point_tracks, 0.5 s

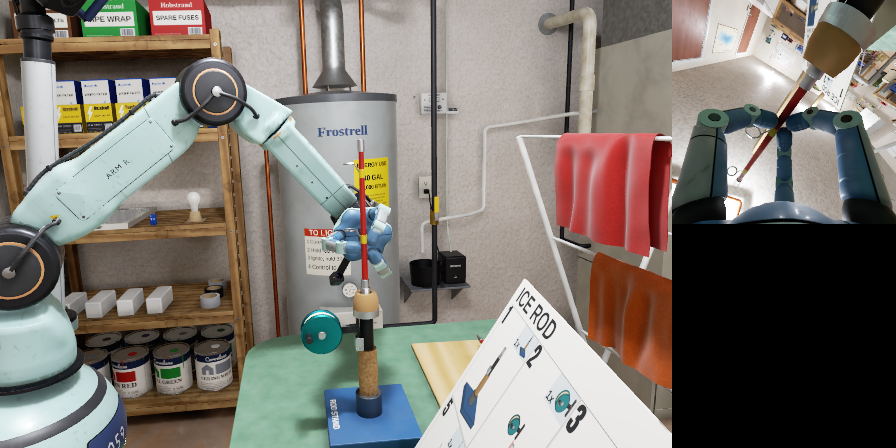R 46 35 697, 3 18 -98, 100 -4 2, 9, tips 0 -16 132, 9 6 131, -9 6 131. Base. Camera 1319, -4 -98 -19
0: (360.4, 230.9, 0.814)
1: (357.0, 248.2, 0.696)
2: (377.7, 247.3, 0.697)
3: (0.000, -0.016, 0.132)
4: (0.009, 0.006, 0.131)
5: (-0.009, 0.006, 0.131)
base: (0.000, 0.000, 0.000)

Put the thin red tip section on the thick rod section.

0: (368.0, 223.7, 0.876)
1: (367.8, 254.0, 0.764)
2: (393.6, 251.0, 0.767)
3: (0.000, -0.019, 0.133)
4: (0.016, 0.009, 0.133)
5: (-0.016, 0.009, 0.133)
